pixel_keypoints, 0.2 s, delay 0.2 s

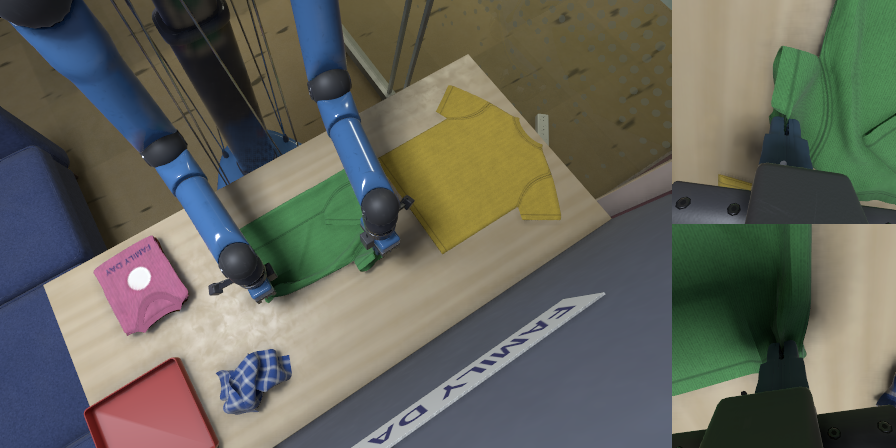R -177 172 957, 10 43 90, 51 75 -42, 3. L 111 61 949, 10 43 90, -51 -75 41, 3. Base. Camera 993, 0 -29 -96

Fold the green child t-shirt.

R411565501426586498431599491 L533476487533508486540521480 B500500500
